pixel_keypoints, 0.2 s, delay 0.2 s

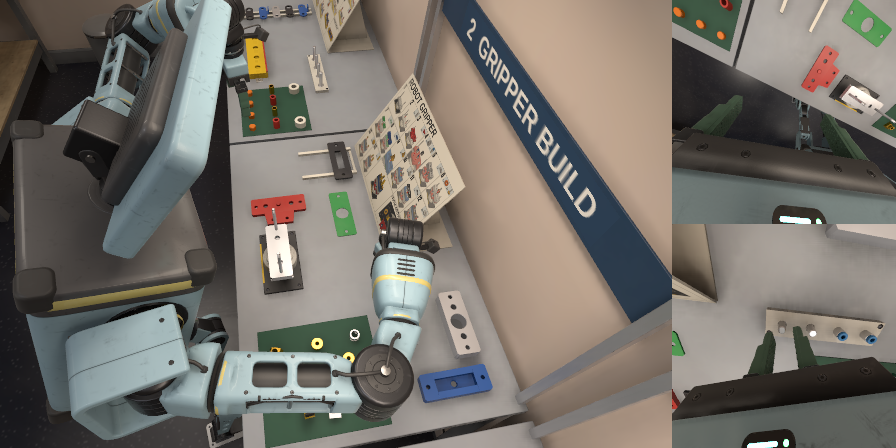R 132 144 1022, -3 58 82, 50 72 -49, 26. L -238 -311 1017, -3 57 82, 41 75 -51, 110. Base. Camera 971, 3 -57 -82

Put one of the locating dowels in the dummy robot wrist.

R560550505547576505558598505 L393242500 B500500500
